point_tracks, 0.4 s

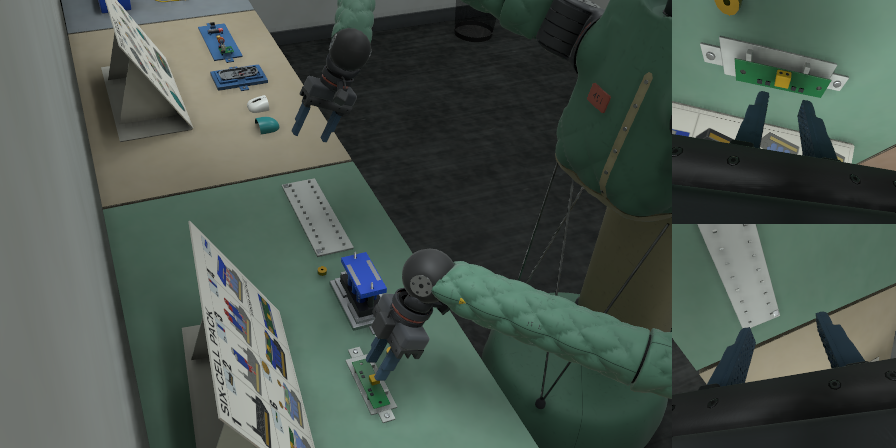R -55 -204 1695, -41 78 47, -85 -14 -51, 64. L 73 248 1333, -37 79 49, 33 61 -72, 32. Base. Camera 1886, 2 -77 -64
0: (332.1, 84.9, 1.639)
1: (326.2, 135.2, 1.716)
2: (293.7, 127.7, 1.673)
10: (405.5, 314.3, 1.274)
11: (382.3, 375.1, 1.314)
12: (371.4, 353.2, 1.352)
base: (0.000, 0.000, 0.000)

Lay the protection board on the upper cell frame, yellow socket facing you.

0: (332.1, 85.0, 1.638)
1: (326.4, 135.4, 1.715)
2: (293.8, 128.0, 1.672)
10: (406.3, 315.1, 1.273)
11: (383.2, 375.9, 1.313)
12: (372.3, 354.0, 1.351)
